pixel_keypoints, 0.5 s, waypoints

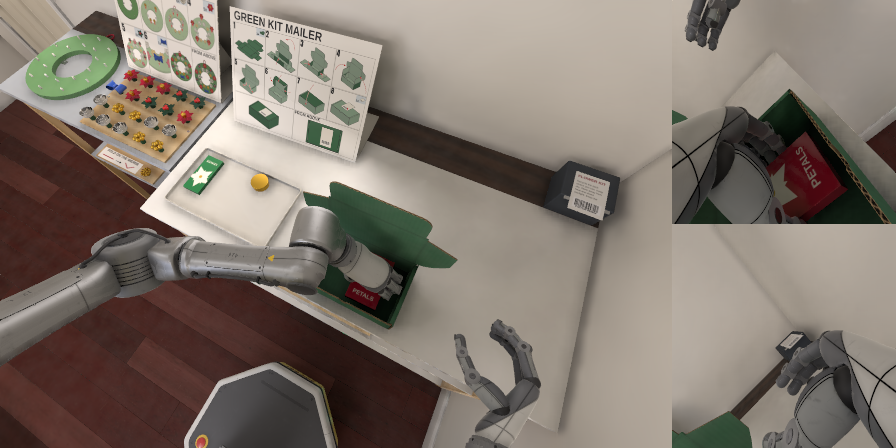R 240 186 497, -23 -73 64, 97 -25 6, 50, tips 13 18 134, 25 84 135, 7 84 135, -12 84 131. L 74 133 687, 10 30 95, -89 -41 22, 69, tips 12 -9 134, 25 -94 136, 6 -94 135, -11 -94 131. Base. Camera 728, -4 -41 -91

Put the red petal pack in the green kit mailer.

R689791500623675500662657500t500500500 L530580537517578529545599534t497480498i499510500m500508499r500503500 B500500500
